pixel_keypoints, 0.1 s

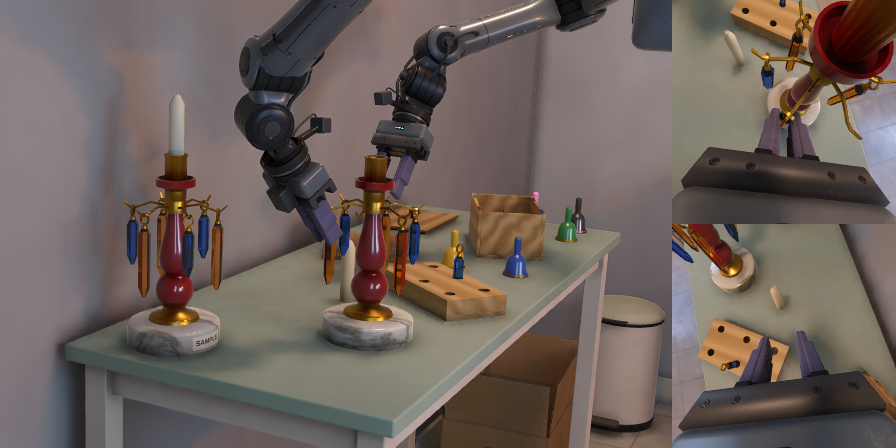R 86 -62 1883, -34 90 -29, -84 -15 52, 36. L -14 11 1586, 41 74 54, 64 19 -74, 15. Base. Camera 518, 4 -98 -22

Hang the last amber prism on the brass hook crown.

R570357500 L455417500501516495478505505 B500500500
